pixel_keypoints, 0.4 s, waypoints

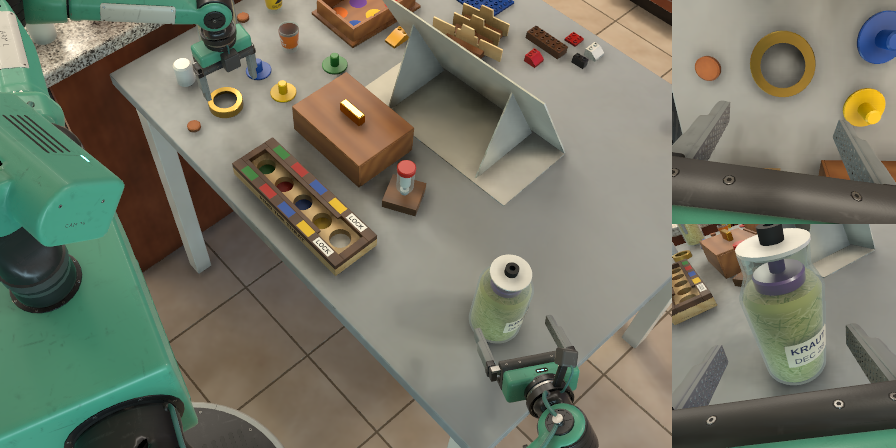R 291 173 1241, -17 -60 78, 98 -17 9, 110. L -220 -292 1584, 4 53 85, 84 -48 26, 96. Base. Camera 2085, -2 -56 -83

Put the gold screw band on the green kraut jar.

R705742500 L375224526406269527362309520 B500500500
